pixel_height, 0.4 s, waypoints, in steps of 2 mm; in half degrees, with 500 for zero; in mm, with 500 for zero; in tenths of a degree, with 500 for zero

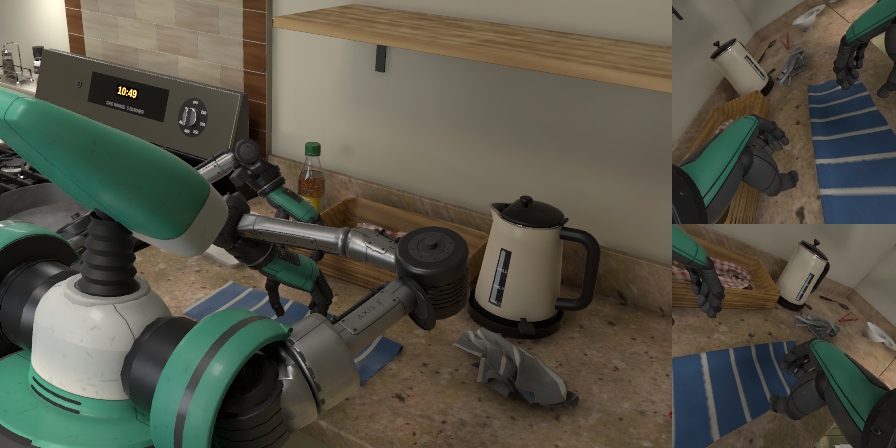R -39 636 1038, 3 99 15, 98 -5 18, 41, tips 15 19 124, 21 75 126, 4 75 125, -12 76 122, -28 78 109. L -47 635 1219, 1 99 -16, -97 5 22, 41, tips 14 -19 124, 21 -75 125, 4 -75 125, -13 -75 122, -27 -78 109. Base. Camera 1638, 2 42 91, 100 -4 0

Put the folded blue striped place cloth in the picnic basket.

R274313488503554503500t500500500i500500500r500500500l500500500 L308282489497557504500t500499500i500500500m500500500r500500500l500500500
